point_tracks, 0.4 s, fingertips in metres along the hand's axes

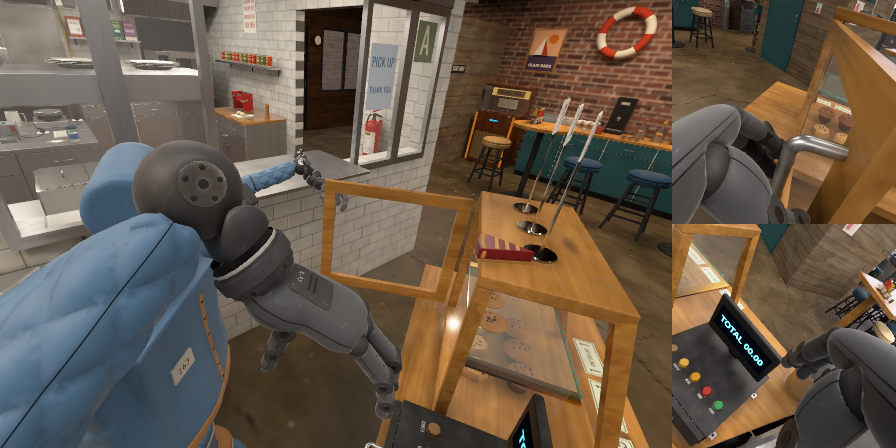R -12 149 332, -6 88 47, 99 10 -5, 96, tips 17 -13 122, 29 106 123, 6 107 125, -18 107 121. L -3 -64 1210, 16 93 -34, -96 7 -26, 40, tips 16 -19 124, 26 -75 125, 6 -75 125, -13 -40 67. Camera 620, 6 -88 -47
0: (330.4, 273.7, 0.275)
1: (268.8, 360.0, 0.335)
2: (379.7, 373.6, 0.329)
3 thumb: (0.017, -0.013, 0.122)
4 index: (0.029, 0.106, 0.123)
5 middle: (0.006, 0.107, 0.125)
6 ring: (-0.018, 0.107, 0.121)
10: (329.5, 178.0, 1.251)
11: (326.7, 206.4, 1.202)
12: (341.9, 205.5, 1.218)
13 thumb: (0.016, -0.019, 0.124)
14 index: (0.026, -0.075, 0.125)
15 middle: (0.006, -0.075, 0.125)
16 ring: (-0.013, -0.040, 0.067)

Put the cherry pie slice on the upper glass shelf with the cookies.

0: (330.1, 273.6, 0.275)
1: (268.7, 359.9, 0.335)
2: (379.6, 373.4, 0.329)
10: (327.4, 172.1, 1.278)
11: (319.0, 199.9, 1.224)
12: (344.7, 198.5, 1.251)
13 thumb: (0.016, 0.004, 0.124)
14 index: (0.028, -0.097, 0.125)
15 middle: (0.006, -0.097, 0.125)
